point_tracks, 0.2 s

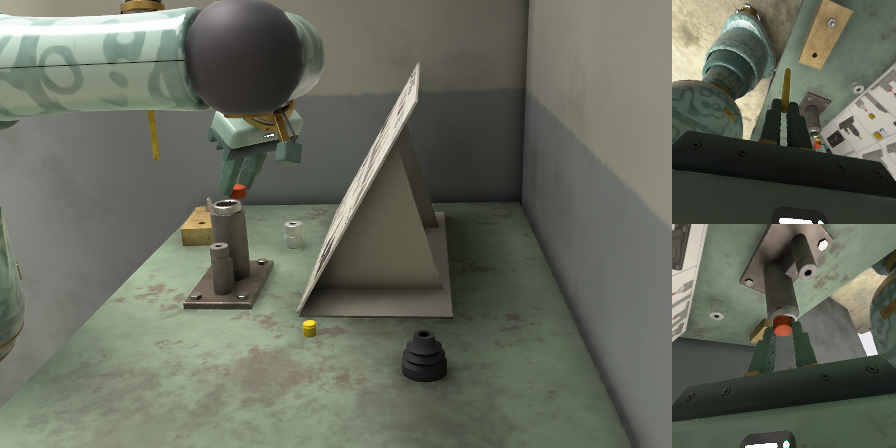R -136 -58 967, -36 67 66, -73 24 -64, 22. L -303 -200 1144, 5 100 6, 100 -5 3, 9. Base. Camera 400, -5 -95 -31
0: (260.8, 113.8, 0.888)
1: (248.0, 177.9, 0.980)
2: (222.9, 184.2, 0.953)
10: (142.9, 24.4, 1.138)
11: (157.0, 98.9, 1.145)
12: (138.9, 99.8, 1.144)
base: (0.000, 0.000, 0.000)

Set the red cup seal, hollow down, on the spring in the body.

0: (258.5, 113.8, 0.892)
1: (245.1, 177.9, 0.983)
2: (222.1, 183.7, 0.958)
10: (143.0, 24.3, 1.138)
11: (154.3, 99.0, 1.145)
12: (141.8, 99.6, 1.144)
